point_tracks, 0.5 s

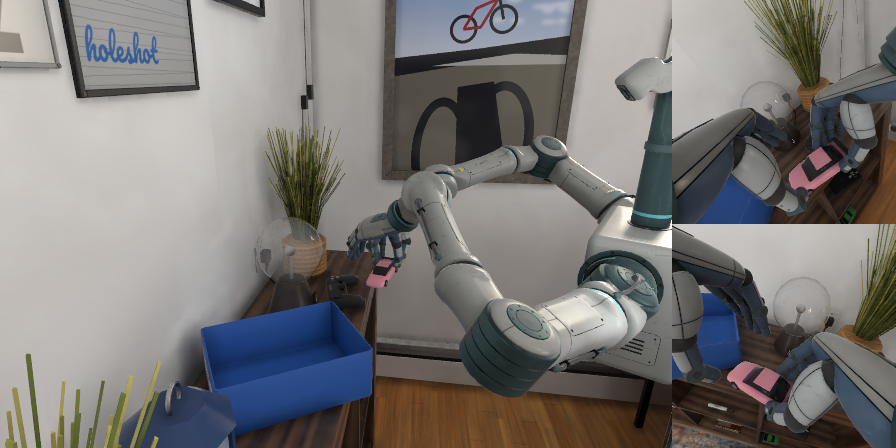R 115 85 1037, -12 99 -12, -95 -8 30, 36, tips 14 16 122, 21 67 123, 4 68 123, -13 65 120, -28 63 108. L 89 68 969, 4 81 59, 85 28 -44, 70, tips 15 -4 122, 21 -89 123, 4 -89 123, -12 -90 120, -28 -92 103. Camera 565, -1 -95 -32
0: (389.4, 209.0, 1.051)
1: (395.7, 260.4, 1.028)
2: (372.2, 257.8, 1.045)
3: (0.014, 0.016, 0.122)
4: (0.021, 0.067, 0.123)
5: (0.004, 0.068, 0.123)
6: (-0.013, 0.065, 0.120)
7: (-0.028, 0.063, 0.108)
10: (376.8, 209.0, 0.898)
11: (394.4, 260.7, 0.949)
12: (357.7, 247.9, 0.989)
13: (0.015, -0.004, 0.122)
14: (0.021, -0.089, 0.123)
15: (0.004, -0.089, 0.123)
16: (-0.012, -0.090, 0.120)
17: (-0.028, -0.092, 0.103)

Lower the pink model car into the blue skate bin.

0: (389.4, 208.9, 1.051)
1: (392.6, 259.9, 1.031)
2: (375.3, 258.0, 1.043)
3: (0.016, 0.037, 0.117)
4: (0.021, 0.057, 0.121)
5: (0.004, 0.060, 0.121)
6: (-0.012, 0.061, 0.119)
10: (376.4, 231.2, 0.914)
11: (389.1, 275.7, 0.978)
12: (364.0, 267.7, 1.002)
13: (0.015, -0.017, 0.123)
14: (0.021, -0.074, 0.124)
15: (0.004, -0.068, 0.123)
16: (-0.012, -0.069, 0.120)
17: (-0.028, -0.080, 0.107)
